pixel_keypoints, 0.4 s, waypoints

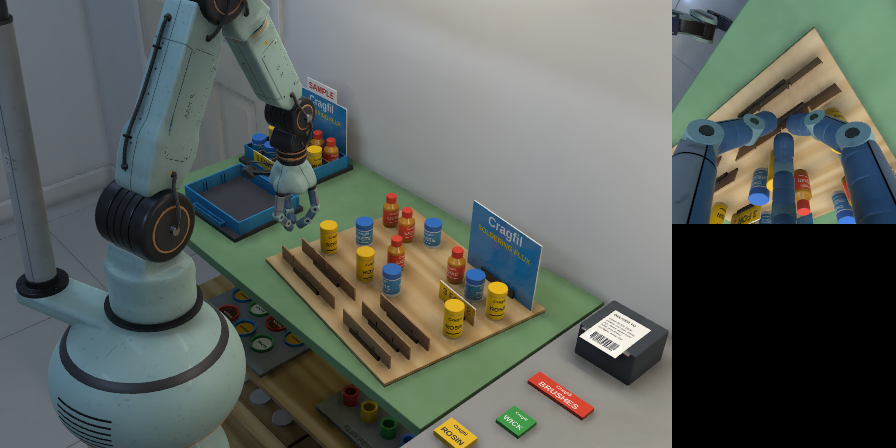R -86 -4 1685, 1 83 56, 60 -45 67, 9, tips 0 -15 145, 10 6 144, -10 5 144. Base. Camera 1064, 0 -83 -55

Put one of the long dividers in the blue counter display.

R455455525449530525465522523t500497502i506504503m494504503 B500500500
